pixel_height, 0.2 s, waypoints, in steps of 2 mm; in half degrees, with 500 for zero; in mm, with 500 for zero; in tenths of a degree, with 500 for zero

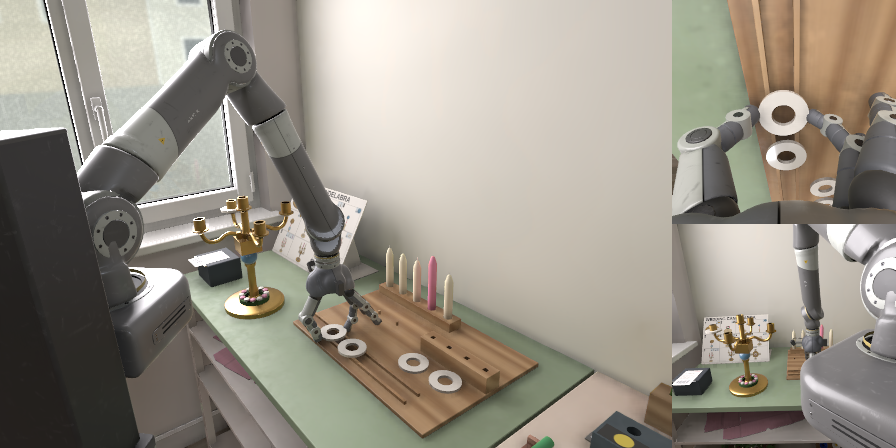R -37 611 978, 2 100 1, 89 -2 46, 60, tips 0 -43 176, 30 110 168, 0 40 178, -30 110 169. Base. Camera 1405, -2 33 95, 100 5 0

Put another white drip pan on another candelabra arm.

R332327398500500500486t500511498i500492505m500484497r500493504 B500500500
